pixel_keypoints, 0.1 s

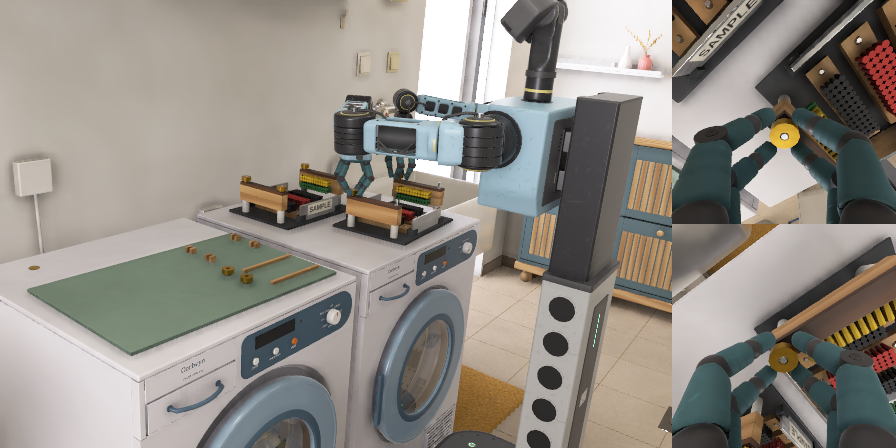R 191 -152 1997, -5 95 31, 38 30 -88, 14, tips 19 -15 131, 19 15 131, -19 15 131, -19 -15 131. L 47 -94 1794, -6 95 30, 97 -2 24, 14, tips 18 15 131, 19 -15 131, -19 -15 131, -19 15 131. Base. Camera 1420, 6 -95 -30

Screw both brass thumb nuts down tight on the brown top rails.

R565366500558423496565425504t500500500i500500500m500500500r500500500 L519382500519446503513448497t500500500i500500500m500500500r500500500 B500500500
